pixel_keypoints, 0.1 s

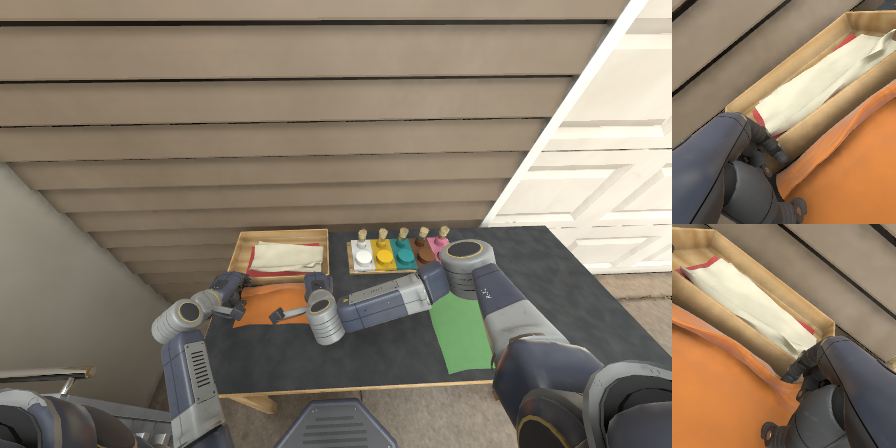R -75 213 684, -12 54 83, -14 -84 53, 25, tips 15 19 124, 15 74 125, 7 43 74, -10 40 66, -22 40 58. L -276 211 687, 10 53 84, -7 85 -53, 25, tips 15 -19 124, 15 -74 125, 6 -43 74, -10 -40 66, -22 -40 59. Base. Camera 671, 0 -70 -72

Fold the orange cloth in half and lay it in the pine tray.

R476580499475615494474588502t500501500m500500499r500500499l500500501 L390579499407613493412587501t500500500i500500500m500500500r500500499l500500501 B500500500
